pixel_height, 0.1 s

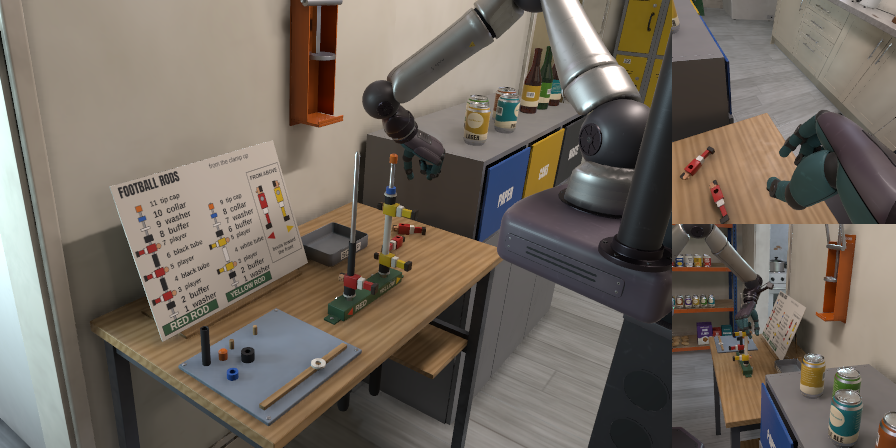R 210 428 1257, -1 93 37, 100 0 4, 16, tips 15 25 125, 15 68 125, 7 43 74, -10 40 66, -21 39 59. Base. Camera 652, 2 41 91, 100 -4 0

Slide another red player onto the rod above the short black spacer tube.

R409189171503530500499t500500500i500500500m500500500r500500500l500500500 B500500500
